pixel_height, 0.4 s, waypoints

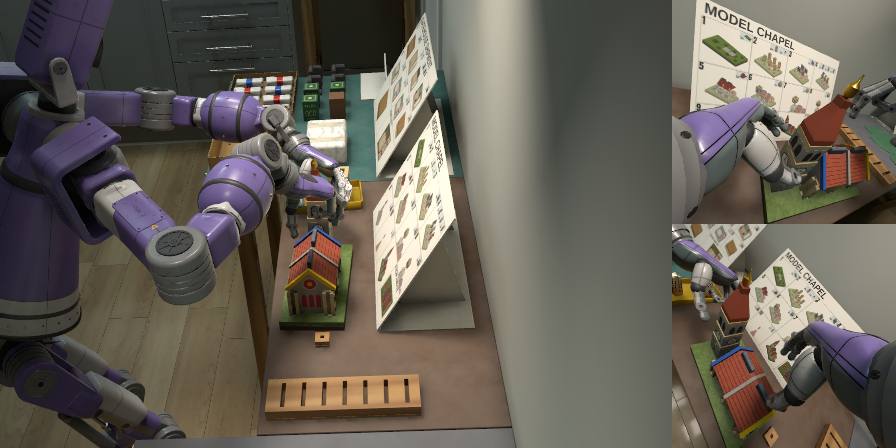R -106 963 1401, 0 100 0, 87 0 49, 68, tips 15 5 124, 23 88 125, 6 88 126, -9 40 66. L -100 1028 1578, -7 58 -81, -100 -3 7, 68, tips 14 -5 125, 24 -88 126, 6 -88 126, -9 -38 66. Base. Camera 1166, -4 57 82, 100 7 0

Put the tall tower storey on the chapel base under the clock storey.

R313224203500500500501t500500500i500500500m500500500r500500500 L316168189500500500502t500501500i500499500m500499500r500498500 B500500500
